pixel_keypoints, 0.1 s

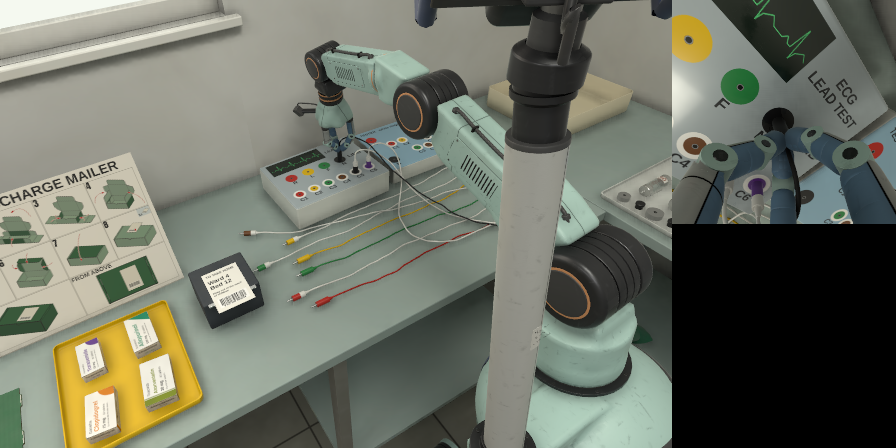R 7 -210 1262, 12 63 76, 62 -65 44, 1, tips 0 -7 147, 9 4 147, -8 4 148. Base. Camera 785, -6 -75 -65

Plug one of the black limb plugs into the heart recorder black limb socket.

R496326499497386497506374502t500488500i506505499m492505499 B500500500
